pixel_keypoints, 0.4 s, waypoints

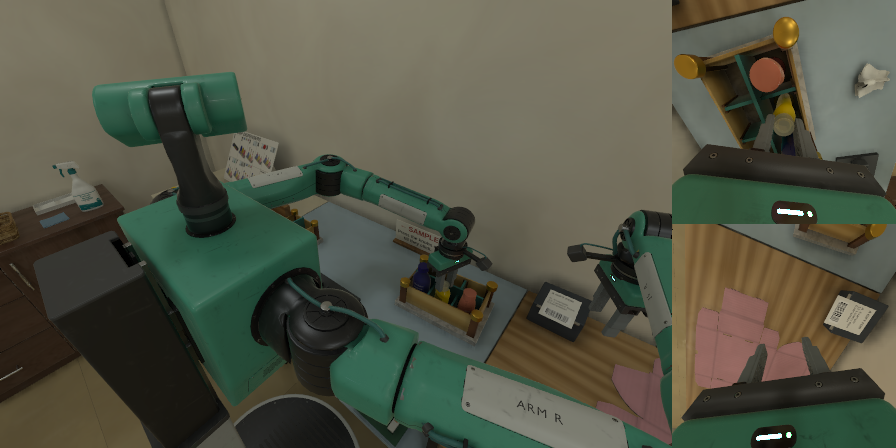R 536 188 612, 6 82 56, 25 -56 79, 52. L 309 172 870, 6 82 57, -90 29 -32, 28. Base. Camera 772, -6 -82 -56

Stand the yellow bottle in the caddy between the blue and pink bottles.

R793572501773661500757618500 L613541500597595497616583504 B500500500
